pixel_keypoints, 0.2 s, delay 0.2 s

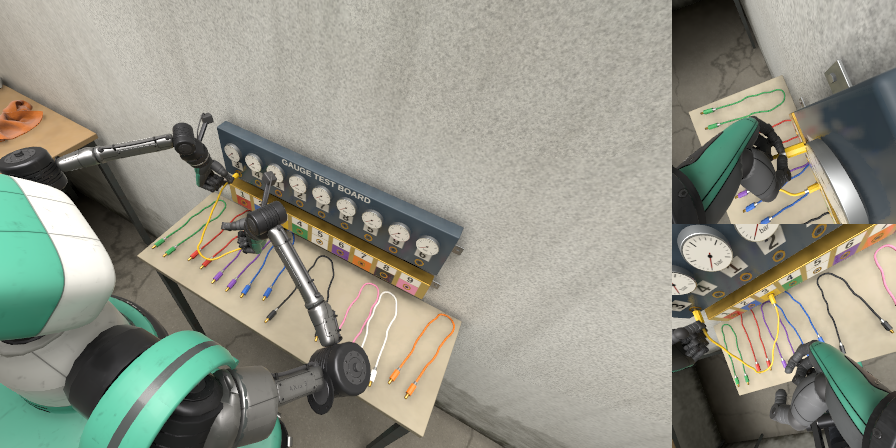R -265 20 861, -89 7 44, 44 31 84, 15, tips 17 26 106, 17 68 107, 6 43 74, -10 40 66, -22 39 60. L -318 -122 1038, 67 47 57, 69 -12 -71, 0, tips 16 -42 105, 18 -59 106, 7 -45 63, -10 -42 57, -22 -42 51. Base. Camera 967, 8 -63 -77

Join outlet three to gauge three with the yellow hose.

R433506502390506498401513505t500500500i500500500m500500500r500500500l500500500 L364401506401434502397437509t507472474i507529477m500500500r499499499l500500500 B500500500
